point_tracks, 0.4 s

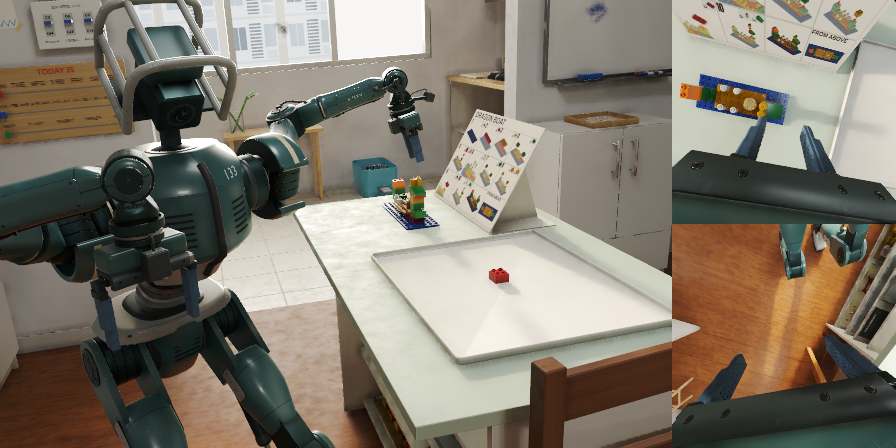R -249 136 859, 7 95 31, 72 -26 65, 110. L 214 -184 1677, 31 89 34, 20 29 -94, 47. Base. Camera 558, -7 -95 -31
0: (139.2, 240.0, 0.823)
1: (108.4, 340.4, 0.817)
2: (194.3, 305.9, 0.901)
10: (402.8, 111.8, 1.636)
11: (419.0, 156.7, 1.646)
12: (411.1, 152.0, 1.709)
base: (0.000, 0.000, 0.000)

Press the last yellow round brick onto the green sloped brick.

0: (139.1, 239.8, 0.822)
1: (108.4, 340.2, 0.817)
2: (194.3, 305.8, 0.901)
10: (398.1, 105.9, 1.541)
11: (416.5, 154.3, 1.542)
12: (405.9, 148.1, 1.622)
